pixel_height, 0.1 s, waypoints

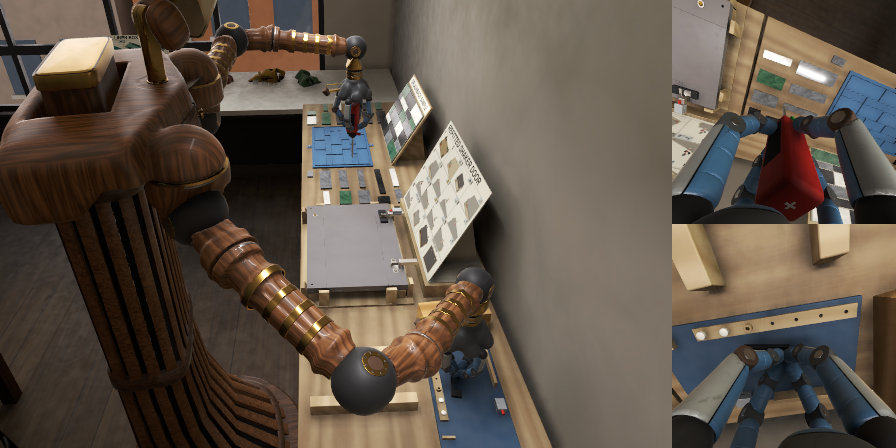R 302 1057 875, 0 100 0, 81 0 59, 5, tips 0 -12 178, 12 -1 178, 1 13 177, -11 0 178. L 60 806 1815, -1 100 1, -93 -1 38, 35, tips 0 30 176, 26 -1 176, -1 -24 176, -29 1 176. Base. Camera 1097, 0 57 82, 100 1 0

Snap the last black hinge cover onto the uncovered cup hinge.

R458370033500501500496t500503499i498500498m500498499r503499498 L352123291500500500486t500478487i467500478m501531481r533499480 B500500500
